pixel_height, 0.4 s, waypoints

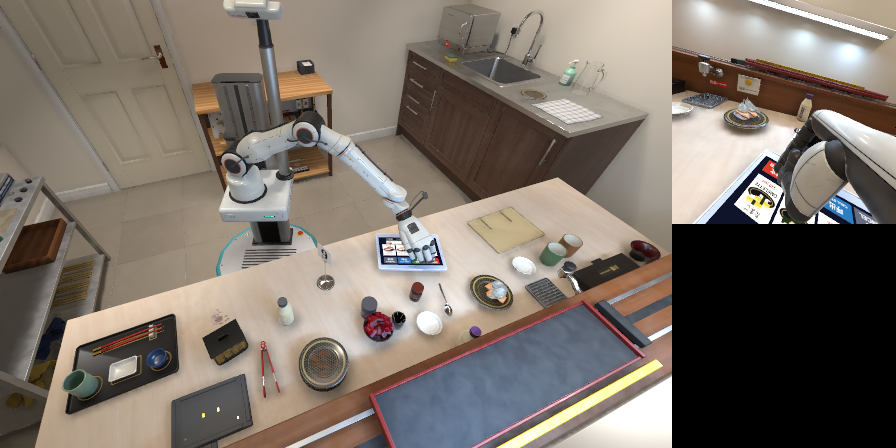R 380 949 730, 44 88 -19, 15 -28 -95, 0, tips 30 63 114, 25 66 176, 9 62 106, -14 57 94, -32 55 85. Base. Camera 985, 0 72 70, 100 0 0

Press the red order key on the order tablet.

R430257037500500500500t500500500i499503501m500500500r500500500l500500500 B500500500
